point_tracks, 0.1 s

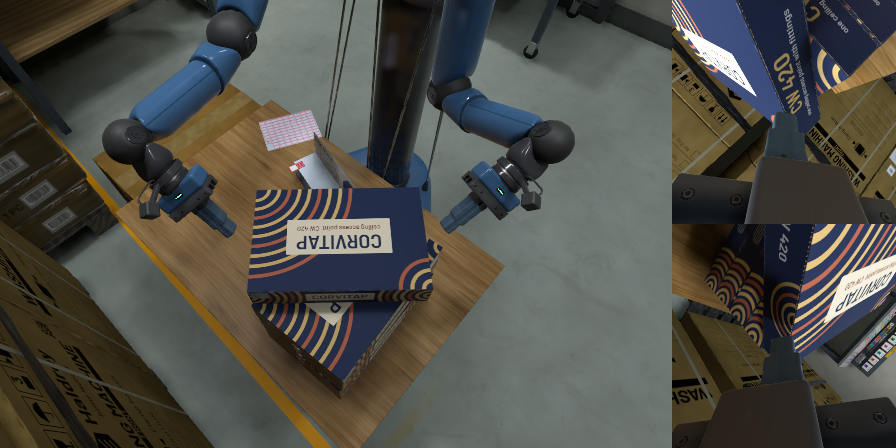R -204 8 800, 63 64 44, 78 -53 -34, 0. L 213 1 802, -71 64 29, 70 64 31, 0. Base. Camera 1694, -1 -50 -86
0: (176.3, 183.5, 0.748)
1: (223.2, 229.8, 0.803)
2: (230.5, 224.2, 0.797)
10: (500.2, 180.9, 0.767)
11: (451.1, 226.7, 0.806)
12: (444.5, 219.9, 0.799)
base: (0.000, 0.000, 0.000)

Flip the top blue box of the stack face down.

0: (178.5, 185.2, 0.754)
1: (224.9, 231.0, 0.810)
2: (232.1, 225.5, 0.803)
10: (497.9, 183.2, 0.773)
11: (449.1, 228.6, 0.811)
12: (442.6, 221.8, 0.805)
